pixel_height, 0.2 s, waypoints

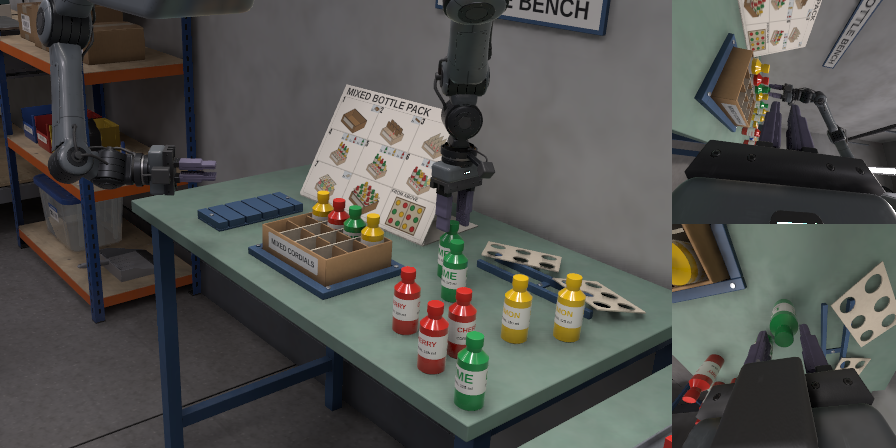R 245 586 1505, 0 100 -1, 79 1 62, 44. L -247 535 1630, 100 0 5, 0 -100 0, 14. Base. Camera 704, 1 37 93, 100 -3 0

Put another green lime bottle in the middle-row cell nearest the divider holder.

R452222115500500500475 L209170170 B500500500
